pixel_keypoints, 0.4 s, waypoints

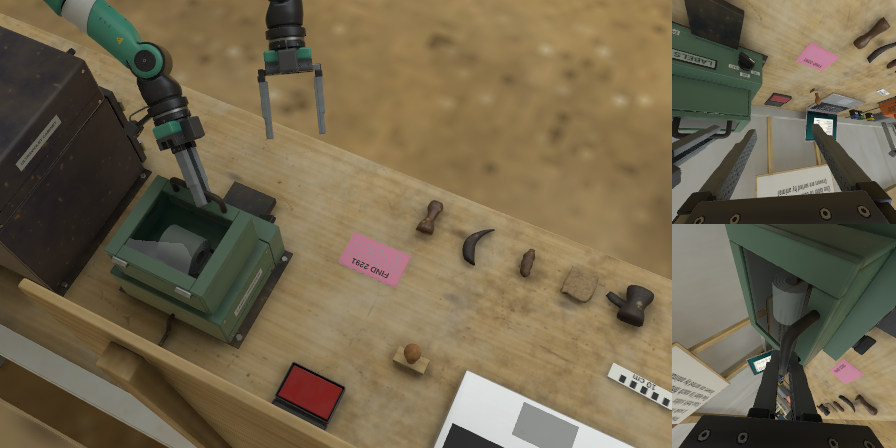R -229 -45 1210, 34 93 14, 37 -27 89, 12. L -71 -165 1228, 10 99 13, 100 -10 1, 80. Base. Camera 1277, -4 -46 -89

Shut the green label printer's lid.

R342360498361464493375454505 L453254500488354500432362500 B500500500
